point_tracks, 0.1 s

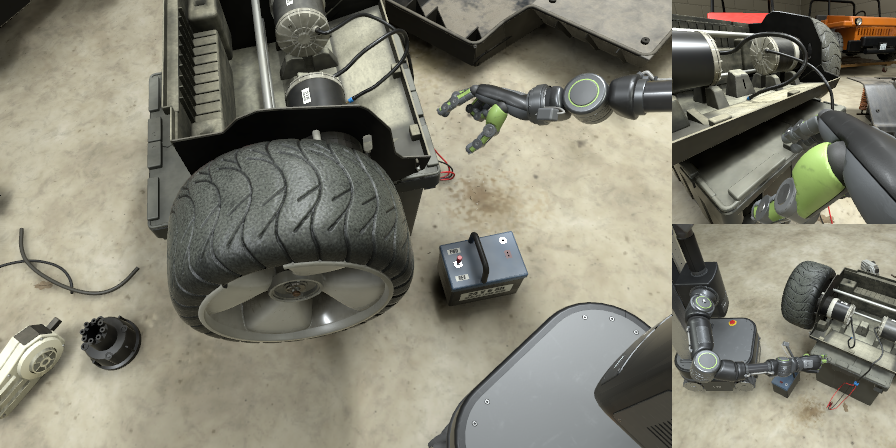R 219 -171 938, -59 58 55, -49 -81 33, 70, tips 16 7 113, 25 93 112, 7 94 114, -12 46 64, -26 44 58. Camera 1119, -10 -47 -88
0: (510.6, 77.0, 0.872)
1: (472.7, 146.0, 0.923)
2: (444.0, 108.1, 0.952)
3: (0.016, 0.007, 0.113)
4: (0.025, 0.093, 0.112)
5: (0.007, 0.094, 0.114)
6: (-0.012, 0.046, 0.064)
7: (-0.026, 0.044, 0.058)

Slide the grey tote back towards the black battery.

0: (515.8, 95.8, 0.896)
1: (470.8, 158.5, 0.940)
2: (448.4, 119.6, 0.975)
3: (0.017, 0.007, 0.113)
5: (0.007, 0.093, 0.114)
